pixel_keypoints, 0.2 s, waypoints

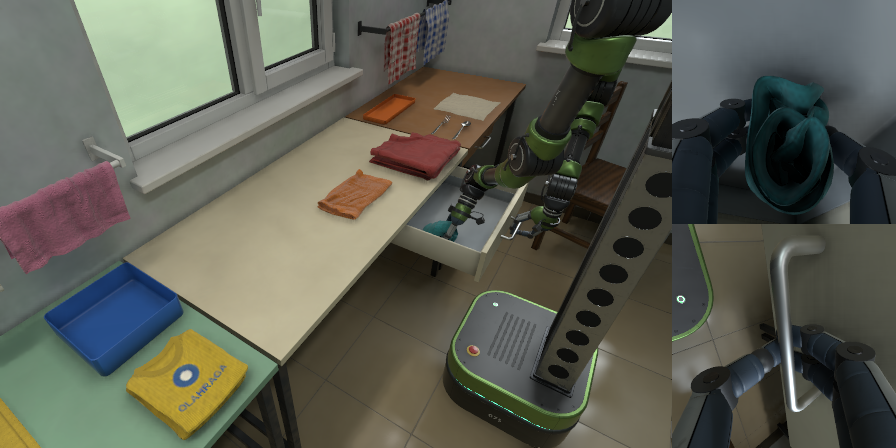R 643 24 1447, -51 38 77, -65 -76 -5, 0, tips 0 -2 143, 12 3 145, -12 3 145. L 401 35 1463, -23 64 73, -40 63 -67, 23, tips 0 20 146, 12 -20 147, -12 -19 147. Base. Camera 979, -3 -78 -62

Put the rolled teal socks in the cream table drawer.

R708489498t500516491i500481489m500484492 L620479504607520500610507505t500500500i500499500m500499499 B500500500
